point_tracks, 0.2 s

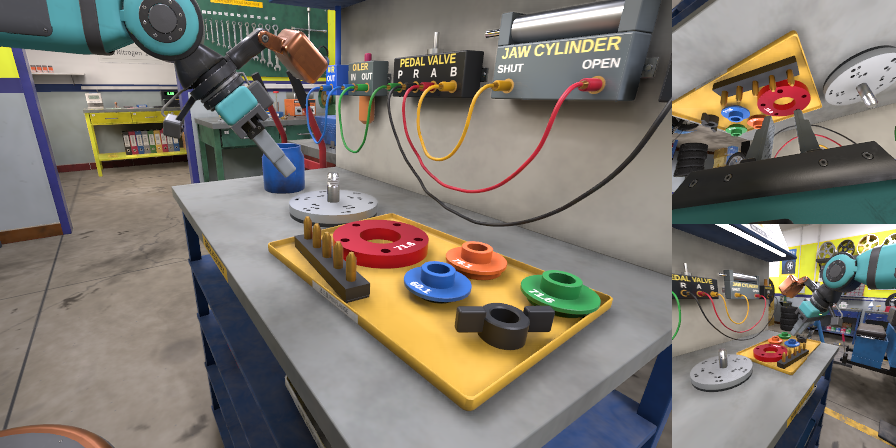R -79 -89 544, 56 69 46, -33 -32 89, 29. Camera 262, 0 -94 -34
0: (225.9, 95.5, 0.489)
1: (285.5, 166.7, 0.523)
2: (278.8, 160.9, 0.566)

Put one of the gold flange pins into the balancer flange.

0: (220.5, 109.9, 0.506)
1: (282.9, 174.1, 0.540)
2: (276.5, 167.8, 0.583)
